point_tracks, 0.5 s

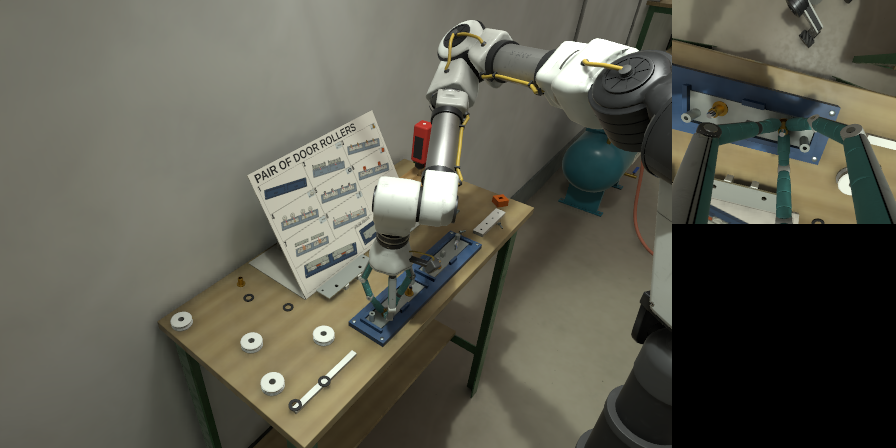R 104 179 1048, 1 75 66, -84 36 -40, 7, tips 0 -11 199, 8 4 199, -9 5 199. Base. Camera 801, -1 -80 -60
0: (388.7, 269.4, 0.969)
1: (390.4, 306.3, 1.054)
2: (380.0, 312.0, 1.043)
3: (0.000, -0.011, 0.199)
4: (0.008, 0.004, 0.199)
5: (-0.009, 0.005, 0.199)
base: (0.000, 0.000, 0.000)

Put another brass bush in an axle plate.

0: (388.6, 270.2, 0.970)
1: (391.6, 306.2, 1.056)
2: (378.5, 313.4, 1.043)
3: (0.000, -0.015, 0.199)
4: (0.012, 0.006, 0.199)
5: (-0.012, 0.007, 0.199)
